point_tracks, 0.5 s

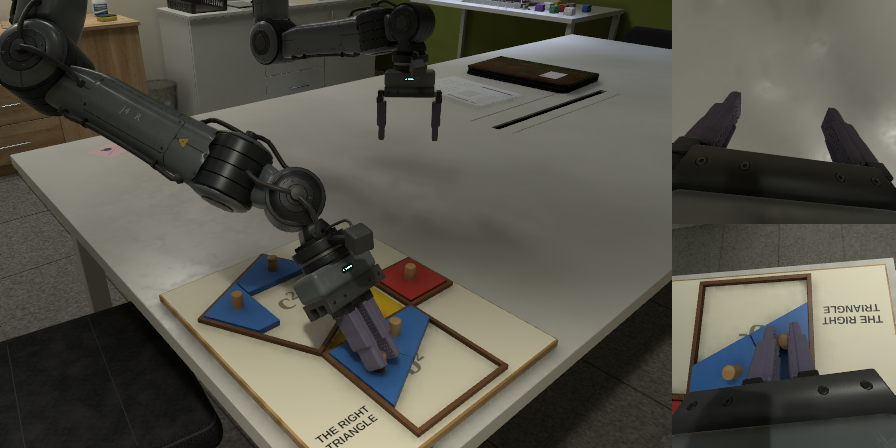R 52 153 659, 49 87 -4, -67 35 -66, 15. L 144 -181 1118, 1 95 33, -99 -4 15, 94. Base. Camera 497, 1 -88 -48
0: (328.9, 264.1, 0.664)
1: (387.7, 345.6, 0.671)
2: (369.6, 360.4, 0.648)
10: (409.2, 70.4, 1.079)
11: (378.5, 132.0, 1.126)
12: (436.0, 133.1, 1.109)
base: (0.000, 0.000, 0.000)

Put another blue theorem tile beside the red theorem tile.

0: (323.2, 221.0, 0.661)
1: (378.6, 306.1, 0.663)
2: (368.0, 313.8, 0.650)
